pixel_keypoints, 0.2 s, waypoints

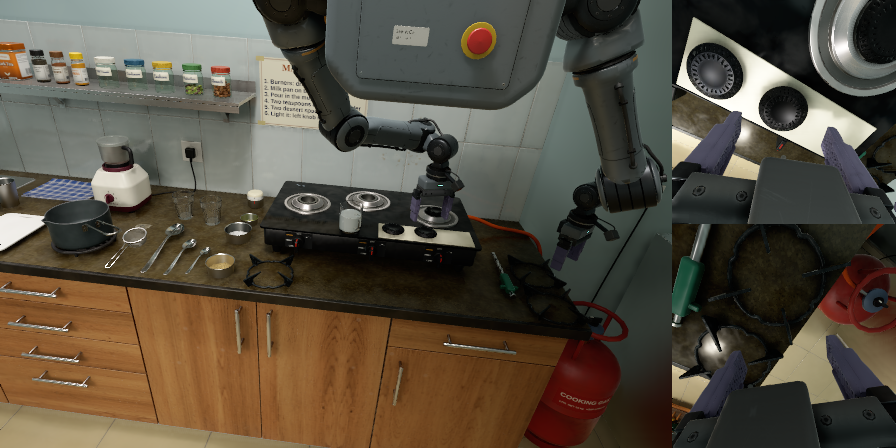R 673 106 1147, -6 88 47, 81 -23 55, 92. L 283 -26 1182, -6 88 47, 97 -6 25, 92. Base. Camera 693, 6 -88 -47

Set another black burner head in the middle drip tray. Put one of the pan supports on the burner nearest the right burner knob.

R744501497719564495738547500 L599430500 B500500500
